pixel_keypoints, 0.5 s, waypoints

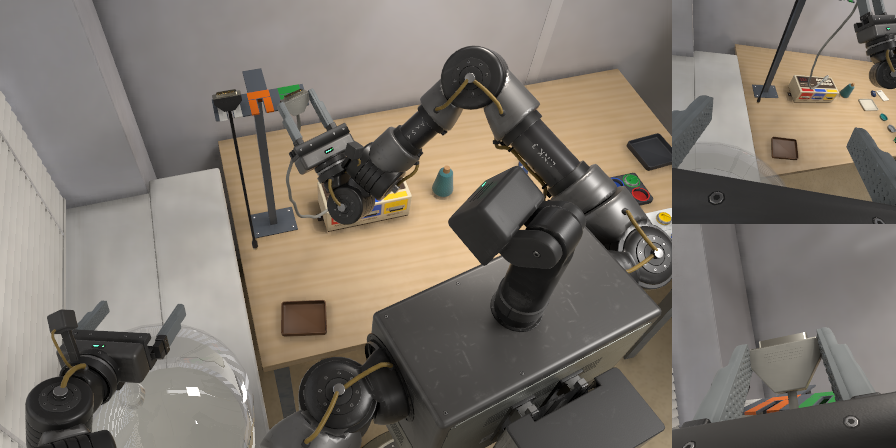R -71 -223 1140, -48 -88 -2, 83 -46 33, 53. L -284 128 894, 17 -47 87, 98 2 -18, 110. Base. Camera 2120, 0 -59 -81

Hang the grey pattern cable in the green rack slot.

R488389532444315533473296530 L263712501 B500500500
